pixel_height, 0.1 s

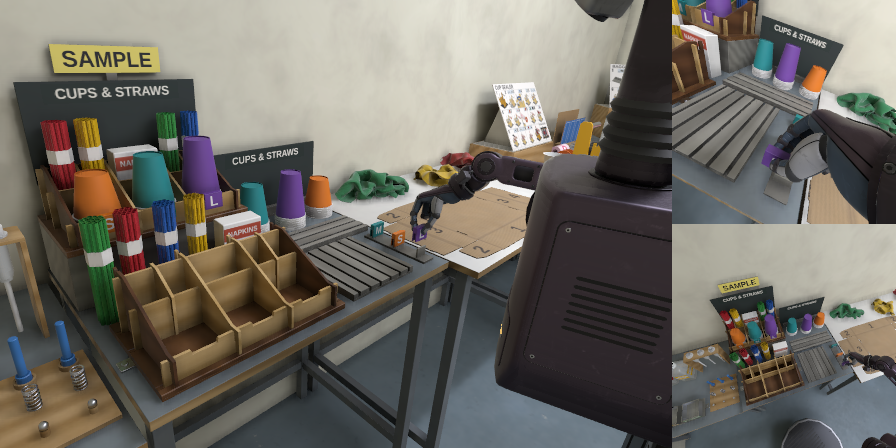R 212 383 904, -29 91 -28, -69 0 73, 8, tips 13 28 104, 20 48 105, 5 48 105, -8 33 49, -18 33 44. Base. Camera 452, 2 39 92, 100 -5 0

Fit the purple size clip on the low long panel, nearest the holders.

R408226087500500500492t501509497i500496498m500495498r500500499l500501499 B500500500
